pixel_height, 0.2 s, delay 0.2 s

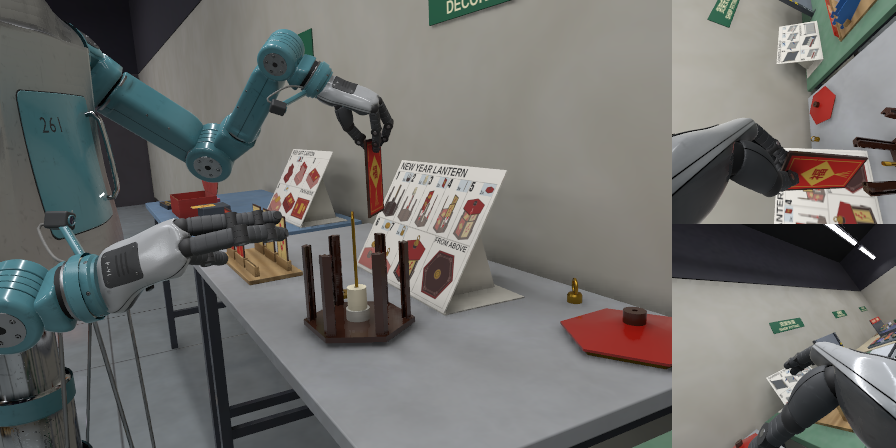R -105 120 546, 76 13 64, 62 -43 -66, 96, tips 15 -12 123, 21 106 124, 4 106 125. L 63 50 986, 29 84 45, -91 11 39, 2, tips 15 -37 124, 22 -52 126, 4 -55 125. Base. Camera 385, -1 19 98, 100 7 0

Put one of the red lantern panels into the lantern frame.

R241242265 L386161307500519498498t500497499i500503499m500500500 B500500500
